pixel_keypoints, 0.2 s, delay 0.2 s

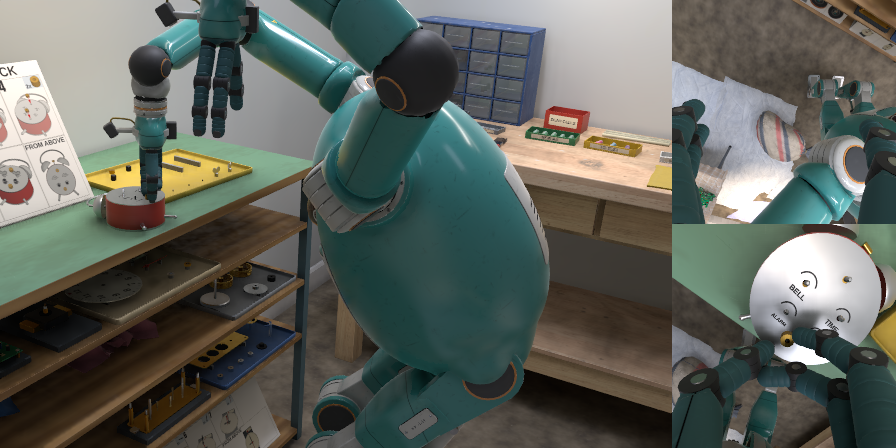R -346 -62 1480, -7 93 36, -24 -36 90, 1, tips 0 -17 146, 12 15 146, -12 -13 125. L -144 -144 1005, -6 93 36, 11 -35 93, 126, tips 0 75 145, 12 -74 147, -12 -74 147. Base. Camera 559, 6 -93 -36

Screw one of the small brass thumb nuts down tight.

R314347500317443502314438497t500501500i500499499m500500500 L388187500 B500500500
